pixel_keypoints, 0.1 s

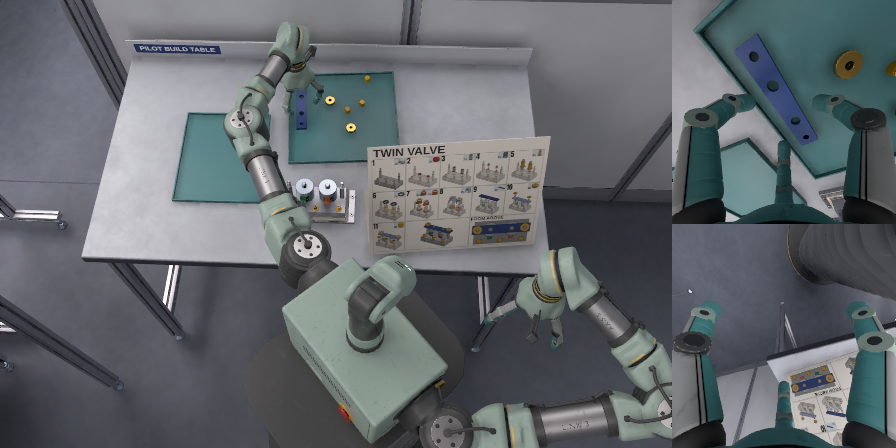R 403 192 1297, 2 46 89, -62 -69 37, 142, tips 0 -82 147, 71 41 147, -71 41 147. L -105 -352 1747, 2 45 89, 100 -3 0, 73, tips 0 44 147, 39 -22 147, -39 -22 147. Base. Camera 1436, -2 -45 -89

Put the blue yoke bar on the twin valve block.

R705604500 L460276503480317503447318503t500501500i499501500m501501500 B500500500
